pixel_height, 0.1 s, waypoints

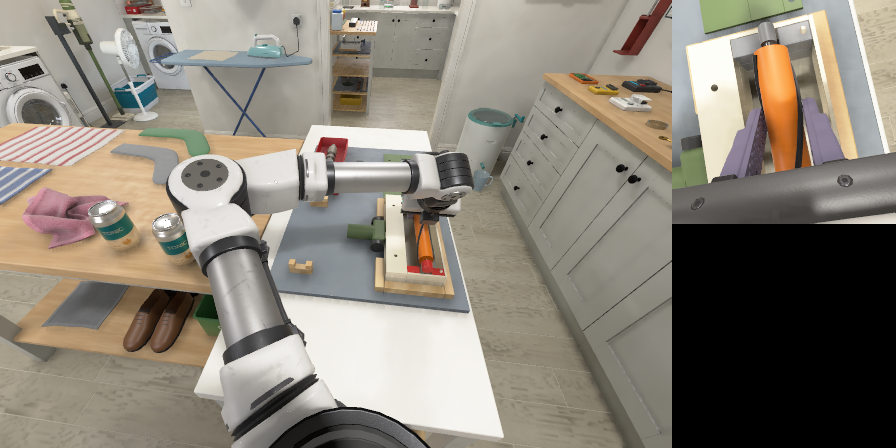R 201 445 510, 7 84 54, 99 0 -12, 33. Base. Camera 513, 0 68 73, 100 0 0

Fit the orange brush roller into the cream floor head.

R417219052500500500467 B500500500
